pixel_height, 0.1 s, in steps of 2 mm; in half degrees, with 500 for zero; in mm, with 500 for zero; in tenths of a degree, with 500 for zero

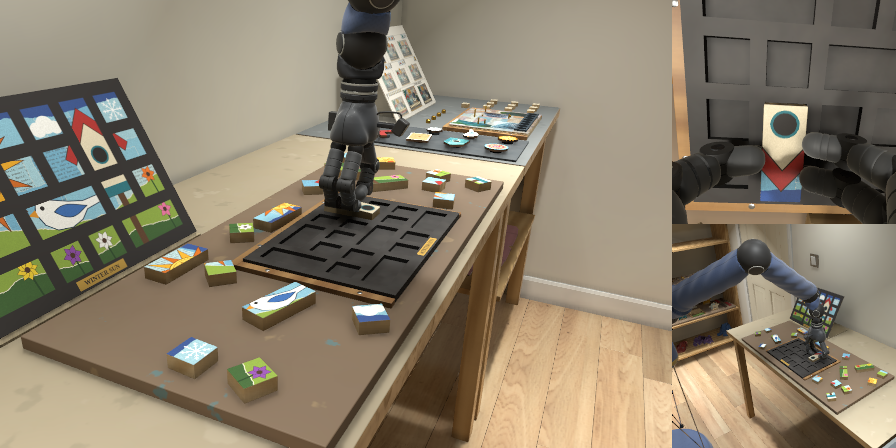R 38 345 945, -2 100 -3, -42 -3 -90, 29, tips 0 -27 159, 15 24 161, -15 24 160. Base. Camera 1190, 1 38 93, 100 -3 0

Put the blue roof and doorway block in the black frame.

R351204422503500498485t500505498i500495498m500495499
